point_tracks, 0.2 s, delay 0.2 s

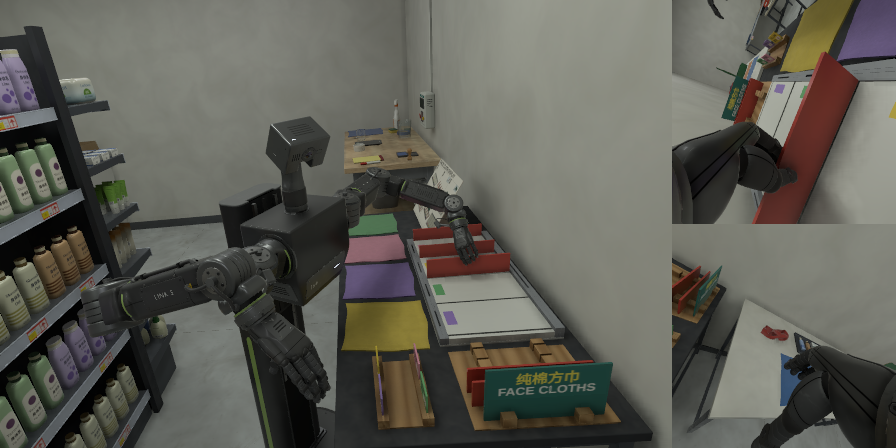R -60 245 669, 10 93 37, 85 11 -51, 81, tips 13 -10 103, 18 89 104, 3 90 105, -11 90 102, -24 88 86. L 460 129 1474, 43 87 25, 27 -39 88, 0, tips 13 -34 105, 18 -47 106, 3 -45 105, -10 -42 102, -24 -42 92. Base. Camera 782, -10 -93 -37
0: (286.6, 312.8, 0.625)
1: (272.4, 367.6, 0.694)
2: (323.6, 386.5, 0.643)
3: (0.013, -0.010, 0.103)
4: (0.018, 0.089, 0.104)
5: (0.003, 0.090, 0.105)
6: (-0.011, 0.090, 0.102)
7: (-0.024, 0.088, 0.086)
10: (453.7, 230.3, 1.445)
11: (466.2, 258.5, 1.483)
12: (466.2, 261.1, 1.466)
13: (0.013, -0.034, 0.105)
14: (0.018, -0.047, 0.106)
15: (0.003, -0.045, 0.105)
16: (-0.010, -0.042, 0.102)
17: (-0.024, -0.042, 0.092)
base: (0.000, 0.000, 0.000)

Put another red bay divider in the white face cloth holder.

0: (286.4, 312.7, 0.625)
1: (272.4, 367.5, 0.694)
2: (323.5, 386.4, 0.643)
10: (453.8, 232.5, 1.447)
11: (466.2, 260.6, 1.485)
12: (466.2, 263.3, 1.468)
13: (0.013, -0.065, 0.088)
14: (0.016, -0.028, 0.096)
15: (0.003, -0.038, 0.101)
16: (-0.009, -0.037, 0.099)
